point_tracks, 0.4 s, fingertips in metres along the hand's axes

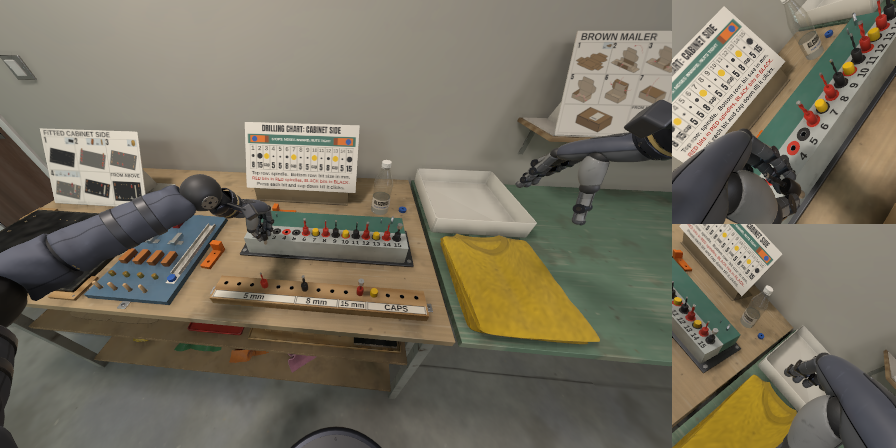R 397 -48 421, 0 75 66, -18 -65 74, 96, tips 15 -12 123, 21 106 124, 4 106 125, -13 107 122, -28 104 102. L -206 28 643, 0 75 66, -46 58 -67, 9, tips 15 -33 124, 22 -59 126, 4 -54 125, -12 -50 122, -28 -52 109. Base. Camera 580, 0 -75 -66
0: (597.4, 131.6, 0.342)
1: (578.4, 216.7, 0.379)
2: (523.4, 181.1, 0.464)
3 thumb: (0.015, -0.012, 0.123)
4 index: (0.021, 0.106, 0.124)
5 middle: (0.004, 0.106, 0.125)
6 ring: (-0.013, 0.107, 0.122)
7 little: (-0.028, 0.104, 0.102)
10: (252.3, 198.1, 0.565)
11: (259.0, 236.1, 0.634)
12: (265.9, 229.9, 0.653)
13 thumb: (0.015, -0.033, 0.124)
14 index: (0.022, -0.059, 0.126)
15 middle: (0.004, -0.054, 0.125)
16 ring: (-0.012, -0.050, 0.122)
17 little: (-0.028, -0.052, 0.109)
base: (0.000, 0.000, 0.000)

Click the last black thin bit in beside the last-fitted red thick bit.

0: (597.4, 131.8, 0.342)
1: (578.3, 216.8, 0.379)
2: (523.3, 181.3, 0.465)
10: (285.0, 184.7, 0.609)
11: (288.9, 220.6, 0.681)
12: (292.7, 216.8, 0.695)
13 thumb: (0.017, -0.054, 0.116)
14 index: (0.020, -0.044, 0.120)
15 middle: (0.004, -0.048, 0.122)
16 ring: (-0.012, -0.051, 0.122)
17 little: (-0.028, -0.053, 0.109)
